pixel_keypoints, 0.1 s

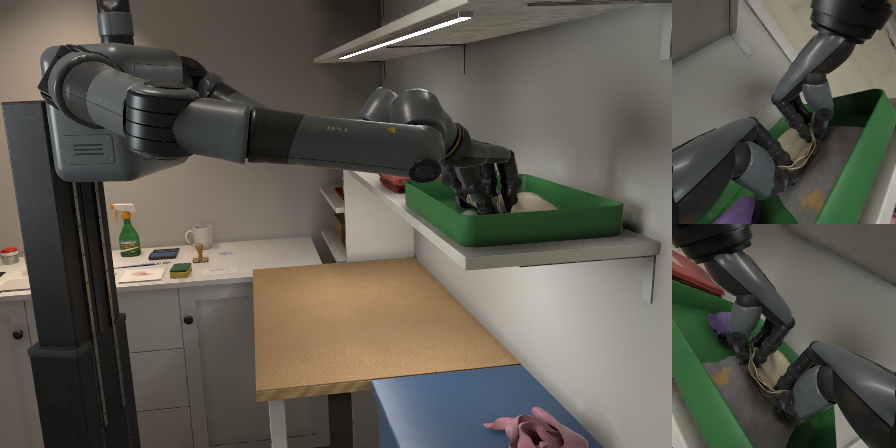R 252 -32 992, 34 86 39, 79 -48 38, 0, tips 14 38 124, 24 52 125, 6 54 125, -13 48 121. L 241 -48 1061, 37 92 10, -87 30 40, 1, tips 16 -36 124, 24 -52 125, 6 -55 125, -13 -48 122. Base. Camera 1463, -4 -97 -22

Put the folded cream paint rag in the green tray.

R635367500t504517493i499492496m500498497r500507500 L613360500634459500642454502t503483493i499508496m500504497r500495500 B500500500
